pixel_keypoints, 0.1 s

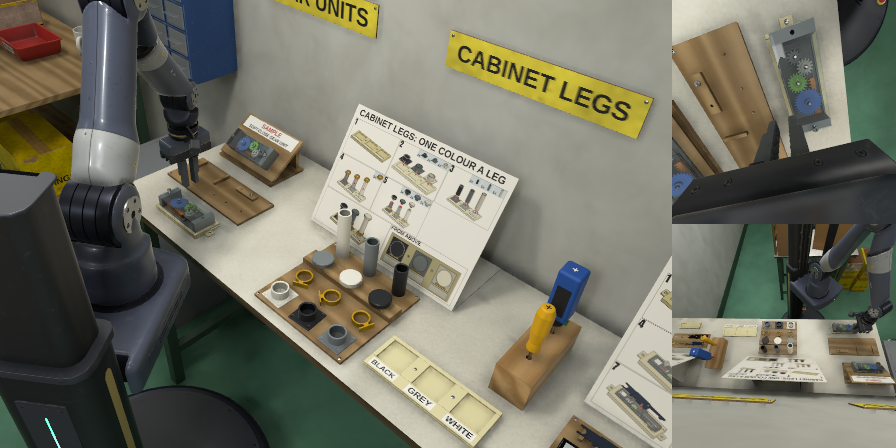R -354 -109 1409, -4 79 61, -70 41 -58, 16. Base. Camera 877, 4 -78 -62

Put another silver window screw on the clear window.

R370366505380427505368435505
